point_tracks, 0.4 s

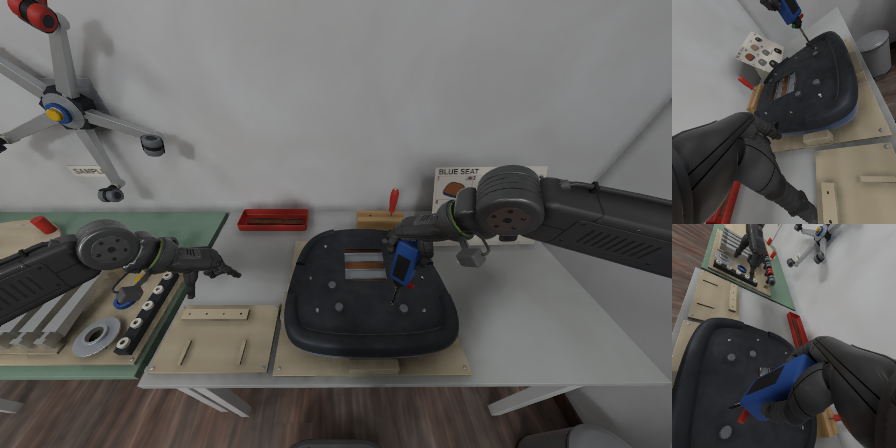R 137 68 442, 1 74 67, -79 -41 46, 37, tips 14 13 105, 16 62 105, 2 62 105, -10 61 102, -23 57 92. L -267 134 498, 0 74 67, -85 36 -40, 60, tips 13 10 103, 13 -88 104, 5 -37 63, -9 -34 56, -18 -33 50. Base. Head 0 42. Camera 1442, 0 -74 -67
0: (418.9, 210.0, 0.362)
1: (418.0, 264.5, 0.429)
2: (391.3, 250.9, 0.455)
3: (0.014, 0.013, 0.105)
4: (0.016, 0.062, 0.105)
5: (0.002, 0.062, 0.105)
6: (-0.010, 0.061, 0.102)
7: (-0.023, 0.057, 0.092)
10: (191.7, 246.9, 0.417)
11: (195.1, 291.8, 0.482)
12: (233.3, 275.0, 0.514)
13: (0.013, 0.010, 0.103)
14: (0.013, -0.088, 0.104)
15: (0.005, -0.037, 0.063)
16: (-0.009, -0.034, 0.056)
17: (-0.018, -0.033, 0.050)
base: (0.000, 0.000, 0.000)
head: (-0.001, 0.732)

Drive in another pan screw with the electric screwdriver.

0: (352.2, 210.2, 0.361)
1: (356.4, 264.1, 0.430)
2: (342.8, 251.1, 0.454)
3: (0.011, 0.036, 0.099)
4: (0.017, 0.049, 0.102)
5: (0.002, 0.054, 0.103)
6: (-0.010, 0.057, 0.102)
10: (191.5, 247.0, 0.417)
11: (194.9, 292.0, 0.481)
12: (233.3, 275.1, 0.513)
14: (0.013, -0.089, 0.104)
15: (0.006, -0.037, 0.063)
